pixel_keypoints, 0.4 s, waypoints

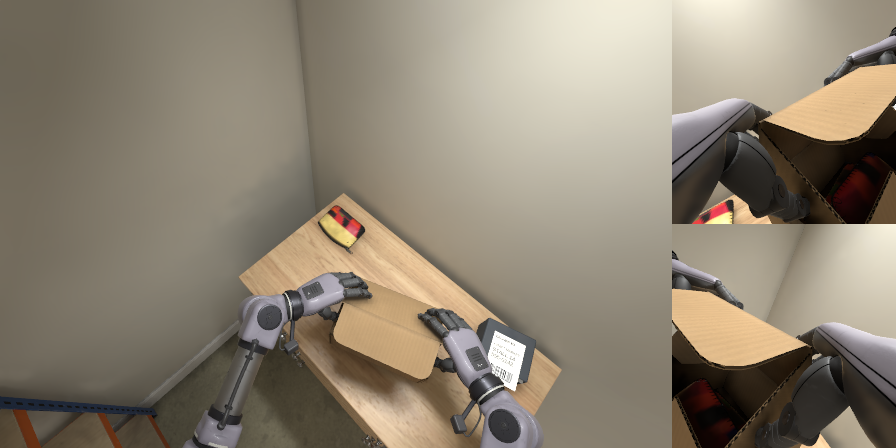R 206 252 724, -37 2 93, -13 -99 -2, 79, tips 15 0 124, 25 94 126, 5 93 126, -15 93 122, -38 92 108. L 36 190 762, 58 38 72, -69 69 20, 72, tips 15 -6 125, 25 -94 125, 5 -91 125, -15 -89 121, -37 -89 109. Base. Camera 1765, 0 -52 -85

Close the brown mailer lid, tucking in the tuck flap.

R654669453609687446603623464t500507501i500497500m500497500r500493500l502494501 L492565492498617483533578501t501507500i500498500m500496500r500495500l499497499 B500500500
